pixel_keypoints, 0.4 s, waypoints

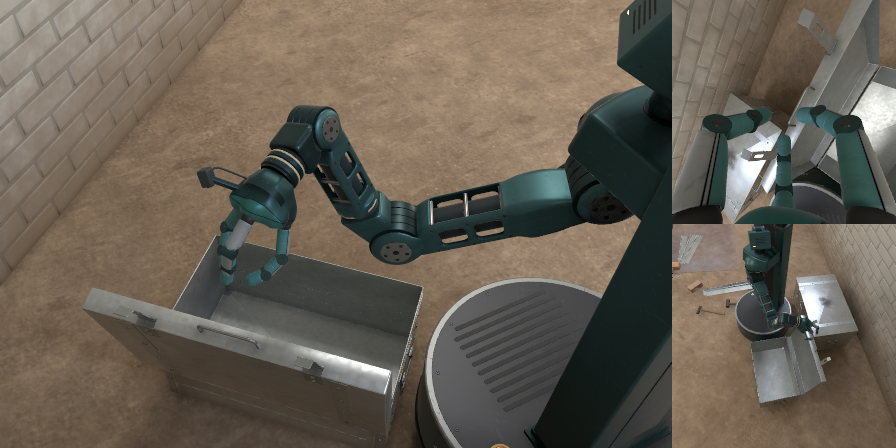R -148 69 993, -40 88 26, 30 -14 94, 35, tips 0 -26 152, 22 13 152, -22 13 152. Camera 1453, 1 -67 -74

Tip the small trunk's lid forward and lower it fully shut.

R433513557396620555412605556t500500500i501500500m499500500
